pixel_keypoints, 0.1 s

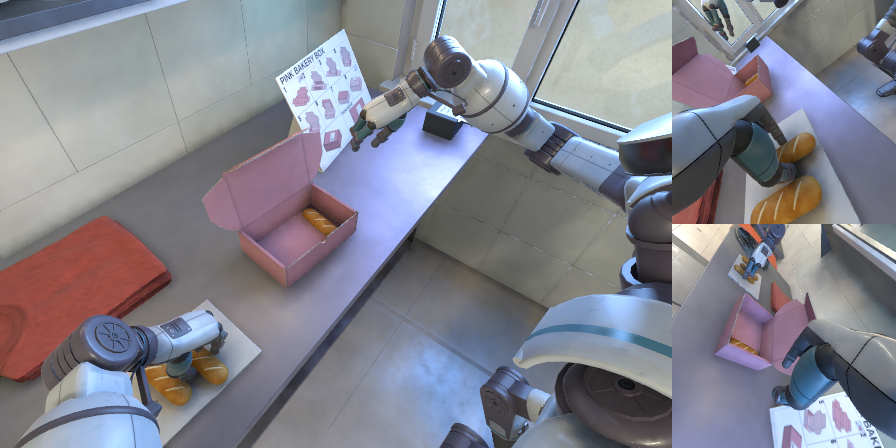R 76 -199 921, -32 44 84, -86 24 -45, 22, tips 22 29 153, 23 87 155, 8 54 93. L -254 257 715, -10 63 77, -59 58 -55, 22, tips 21 -26 153, 23 -84 155, 9 -54 92. Camera 738, 4 -68 -73

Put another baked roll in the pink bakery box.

R550328500535377499523380502t500500500i500500500m500500500 L355662503363707510373691497t501491498i501507498m500501496
